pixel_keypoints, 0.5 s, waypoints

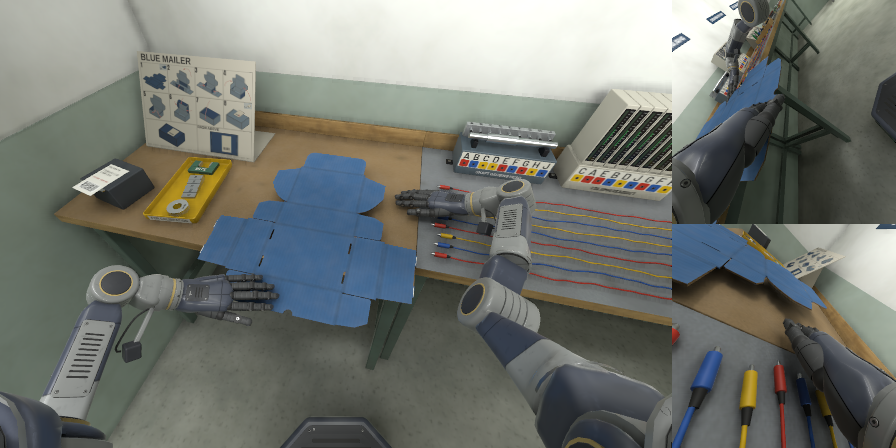R 255 -3 790, -25 53 81, -82 -56 11, 29, tips 55 104 75, 27 142 99, 4 153 102, -17 145 98, -39 121 88. L -233 200 631, 19 47 86, -97 20 10, 28, tips 56 -104 74, 27 -141 101, 4 -154 102, -17 -145 98, -40 -123 85. Base. Head 0 48. Camera 1405, 0 -67 -75

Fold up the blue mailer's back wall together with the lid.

R580453519566496517553485516t500500500i500502497m500500500r500500500l500502497 L368617514390630519411625516t500500500i500496495m500501501r500500500l500500500 B500500500 E500499
